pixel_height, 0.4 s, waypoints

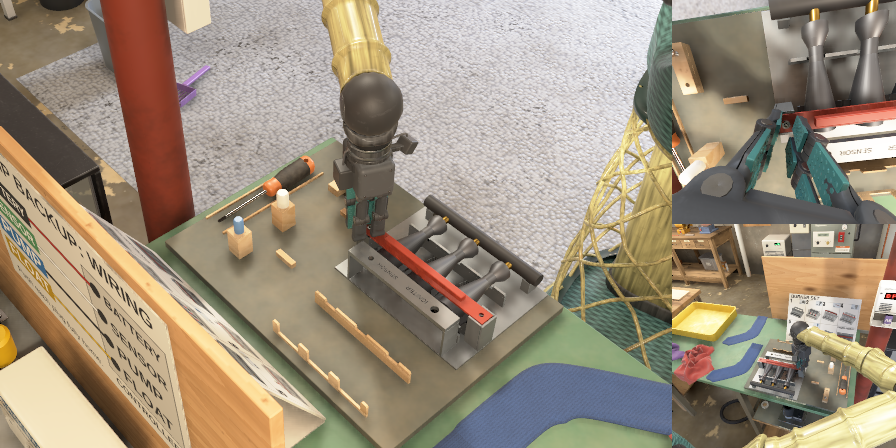R 56 1011 983, 0 100 0, 31 0 -95, 17. Camera 1108, 1 72 70, 100 -1 0

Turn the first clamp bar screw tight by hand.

R364222096499491500484
